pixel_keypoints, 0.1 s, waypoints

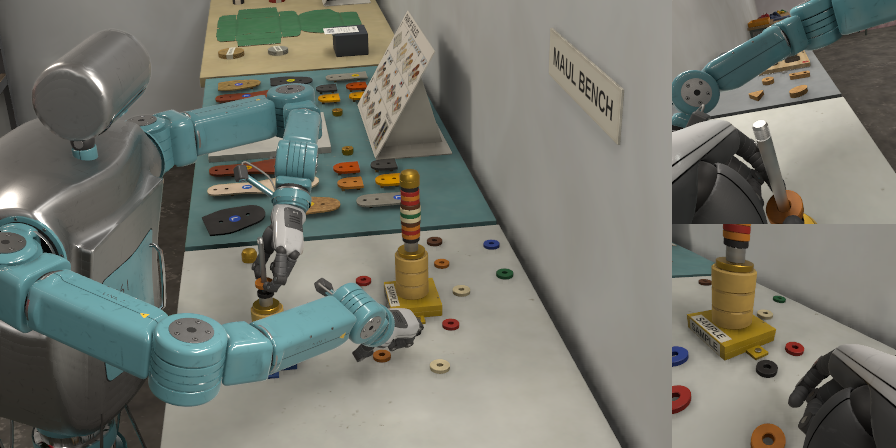R 78 207 1608, -18 60 78, 88 -26 40, 29, tips 16 16 107, 16 78 108, 6 43 74. L -119 102 1583, -41 89 20, -38 -37 85, 14, tips 17 -26 107, 17 -66 108, 6 -45 63. Base. Camera 902, -5 -90 -43

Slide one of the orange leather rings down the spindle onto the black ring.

R563628500533693499560678501t500499500i500500500m500500500 L455502502425596499428604506t500497498i501506497m500500501 B501500500
